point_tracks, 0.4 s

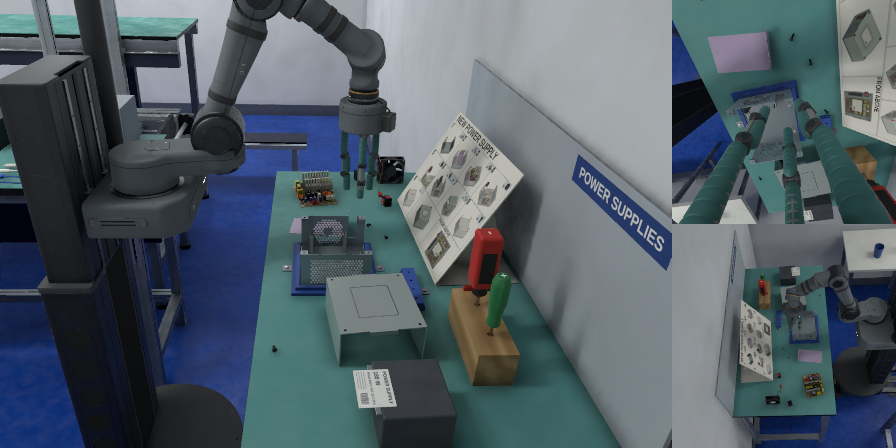R 52 -85 1232, -3 88 48, 83 -24 50, 44. Base. Camera 688, 3 -88 -48
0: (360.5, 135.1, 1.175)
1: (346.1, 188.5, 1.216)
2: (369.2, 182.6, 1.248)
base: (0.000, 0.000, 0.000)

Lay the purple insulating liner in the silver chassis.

0: (351.6, 148.3, 1.268)
1: (338.9, 194.6, 1.324)
2: (360.2, 194.1, 1.329)
